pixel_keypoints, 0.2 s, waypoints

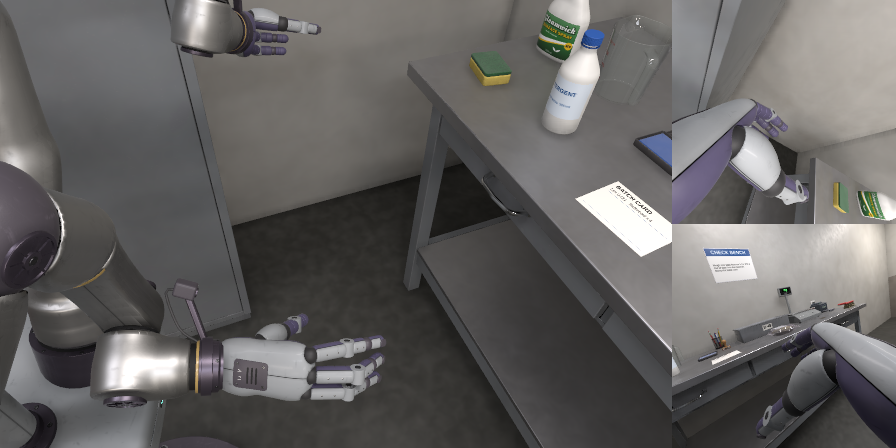R -1 145 659, 64 -11 76, 76 18 -62, 106, tips 16 -12 136, 28 115 137, 5 116 138, -18 116 134. L -72 -343 901, 82 -12 56, 57 25 -78, 90, tips 17 2 137, 27 -104 138, 5 -105 138, -17 -105 134. Camera 802, 0 -67 -74

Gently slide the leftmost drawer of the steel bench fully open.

R430708500 L419234517494237523467247508t500489500i499510500m500512500r501512500
